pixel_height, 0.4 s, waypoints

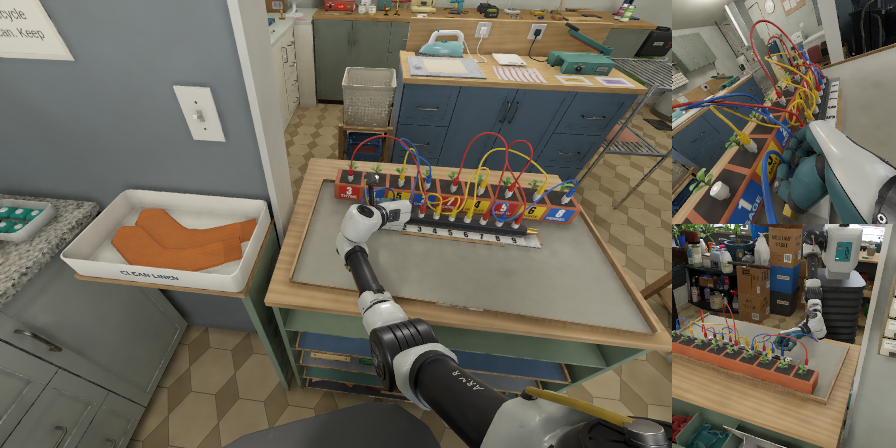R 174 562 637, 6 48 88, 100 1 -7, 0, tips 18 36 105, 19 53 107, 7 44 69, -10 40 62, -21 39 56. Base. Head -13 45. Camera 644, 0 72 69, 100 0 0

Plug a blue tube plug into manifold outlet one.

R392205062500500500501t500511495i502490495m500500495r500501495l500500497 B500500500 E500500
